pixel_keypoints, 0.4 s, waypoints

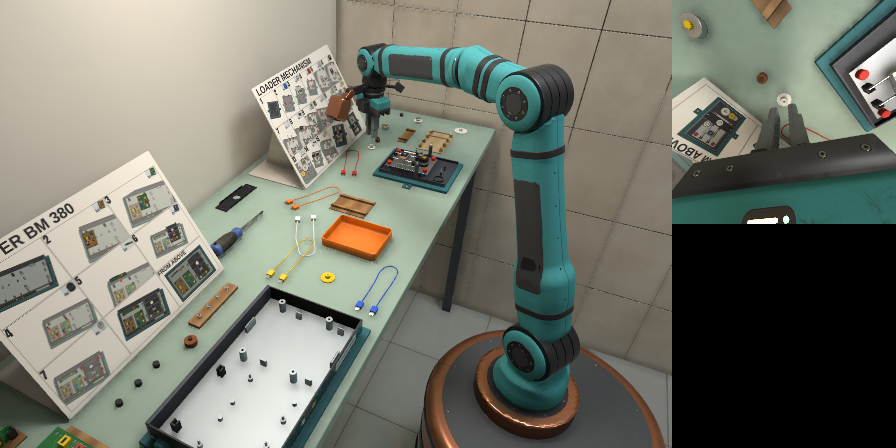R 111 -284 1585, 0 81 59, 55 49 -67, 14. Base. Camera 1613, 0 -81 -59

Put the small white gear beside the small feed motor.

R536325514530374516538382512
